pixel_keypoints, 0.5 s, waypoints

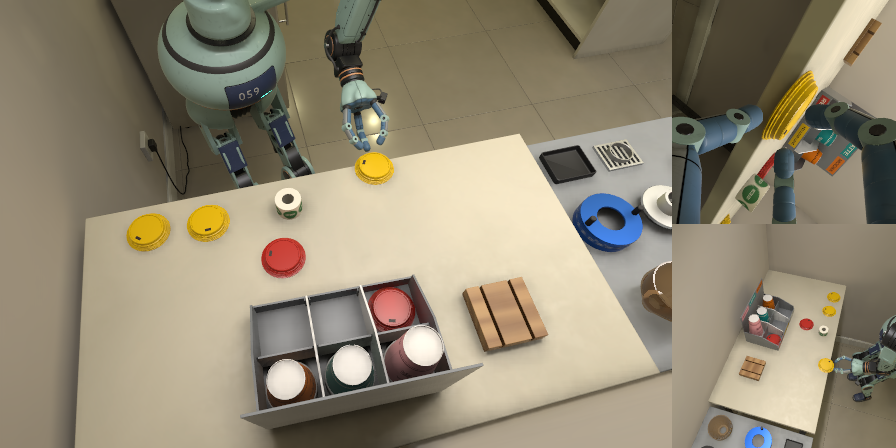R 79 -197 1025, 25 97 -4, 9 -7 -99, 40, tips 0 -28 146, 24 14 147, -24 14 147. Base. Camera 823, 0 -48 -88

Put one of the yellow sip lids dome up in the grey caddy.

R520313515529387503532374504t500500500i501500500m500500500 B500500500
